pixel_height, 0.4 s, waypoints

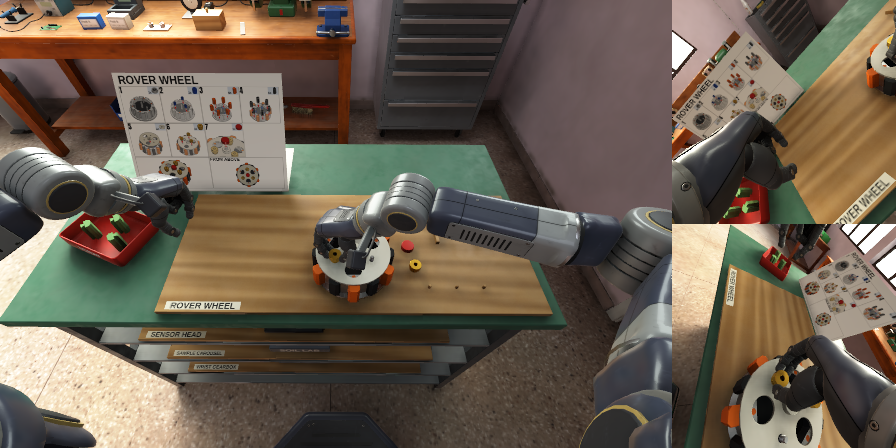R -1 540 341, 0 100 0, -86 0 51, 18, tips 15 30 124, 24 62 125, 6 63 125, -10 42 56, -22 42 51. L -295 464 366, 0 100 0, -26 0 -96, 17, tips 15 -25 124, 15 -69 126, 6 -43 74, -10 -40 66, -21 -39 59. Base. Head 0 52. Camera 637, 0 79 61, 100 0 0

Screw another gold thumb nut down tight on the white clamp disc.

R334253098500582499486t504520493i498490497m500490496r500500500l500500500 L181221173500501500501t500499500i500500500m500500500r500501500l500500501 B500500500 E505498
